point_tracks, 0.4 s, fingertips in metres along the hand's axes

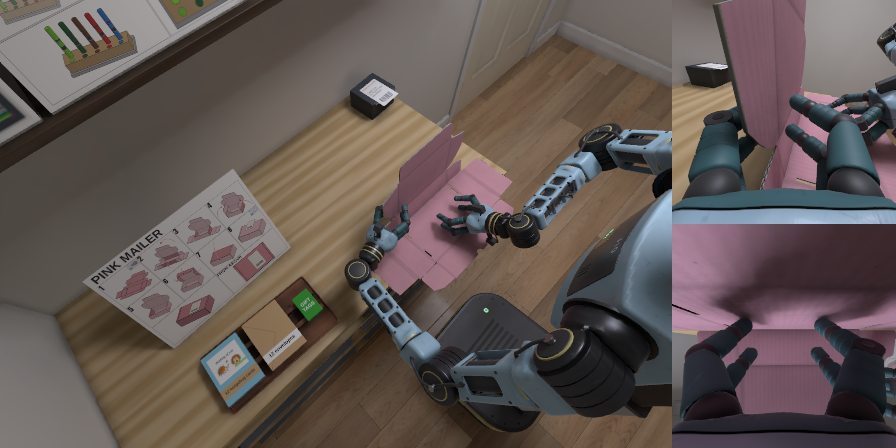R 344 -35 1047, -52 -23 82, -71 66 -26, 64, tips 19 -40 131, 19 39 131, -19 40 131, -19 -40 131. L 175 -39 978, 53 -77 36, 84 41 -36, 14, tips 19 13 130, 19 -17 130, -19 -25 130, -19 9 129. Base. Camera 1774, -8 -45 -89
0: (486.0, 220.3, 0.949)
1: (459.3, 202.1, 1.058)
2: (441.8, 220.3, 1.036)
3 thumb: (0.019, -0.040, 0.131)
4 index: (0.019, 0.039, 0.131)
5 middle: (-0.019, 0.040, 0.131)
6 ring: (-0.019, -0.040, 0.131)
10: (376.9, 243.1, 0.936)
11: (403.7, 211.5, 0.972)
12: (392.6, 206.6, 0.984)
13 thumb: (0.019, 0.013, 0.130)
14 index: (0.019, -0.017, 0.130)
15 middle: (-0.019, -0.025, 0.130)
16 ring: (-0.019, 0.009, 0.129)
base: (0.000, 0.000, 0.000)

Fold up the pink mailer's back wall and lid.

0: (484.6, 221.4, 0.956)
1: (458.8, 203.3, 1.066)
2: (441.1, 221.5, 1.044)
3 thumb: (0.021, -0.038, 0.131)
4 index: (0.019, 0.044, 0.132)
10: (380.7, 248.5, 0.936)
11: (412.7, 220.7, 0.968)
12: (399.6, 210.9, 0.973)
13 thumb: (0.019, 0.019, 0.131)
14 index: (0.019, -0.022, 0.131)
15 middle: (-0.019, -0.019, 0.132)
16 ring: (-0.019, 0.020, 0.131)
